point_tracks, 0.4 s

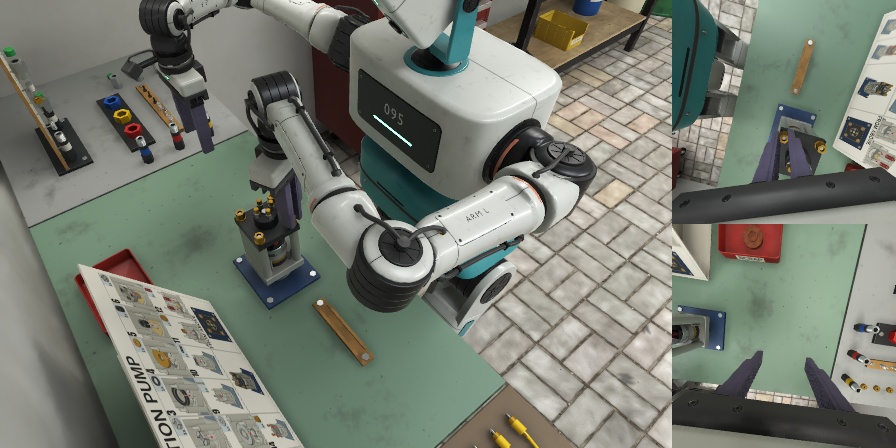R -297 -190 986, 1 65 76, -60 -60 52, 77. L -82 -13 843, 2 65 76, -47 68 -57, 14. Base. Camera 815, -1 -65 -76
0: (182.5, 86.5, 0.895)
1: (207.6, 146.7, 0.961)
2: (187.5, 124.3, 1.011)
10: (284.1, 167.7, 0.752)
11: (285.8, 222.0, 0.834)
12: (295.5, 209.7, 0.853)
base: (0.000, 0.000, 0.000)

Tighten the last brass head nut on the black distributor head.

0: (182.3, 86.5, 0.895)
1: (207.5, 146.8, 0.961)
2: (187.4, 124.3, 1.011)
10: (283.5, 167.7, 0.752)
11: (283.1, 224.8, 0.830)
12: (297.1, 207.1, 0.857)
